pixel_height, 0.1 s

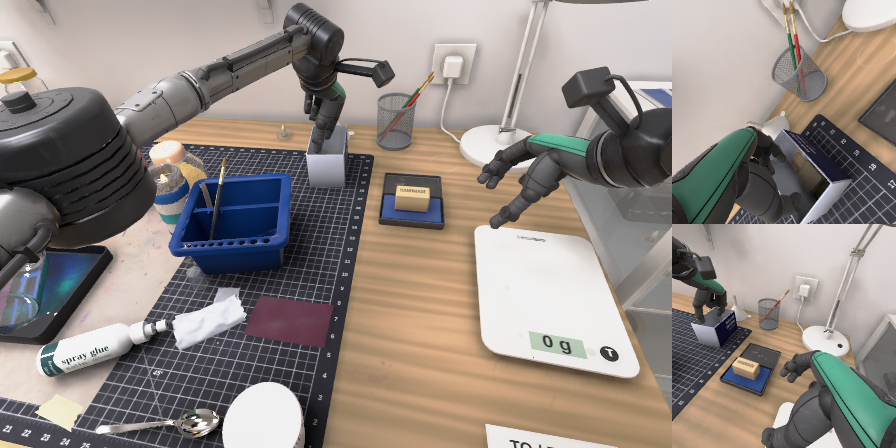R 203 311 358, -49 87 9, 18 0 98, 70, tips 15 4 124, 24 89 125, 7 89 125, -10 40 66, -21 39 59. L -41 337 578, -25 97 -5, -29 -13 -95, 28, tips 15 -17 124, 15 -77 125, 6 -43 74, -10 -40 64, -22 -41 57. Camera 415, -3 70 71, 100 5 0

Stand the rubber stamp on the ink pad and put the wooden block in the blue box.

R493197104500500500501t500500500i500500500m500500500r500500499l500500500 L319117126500500500512t499511500i500489500m500500500r500500502l500500501
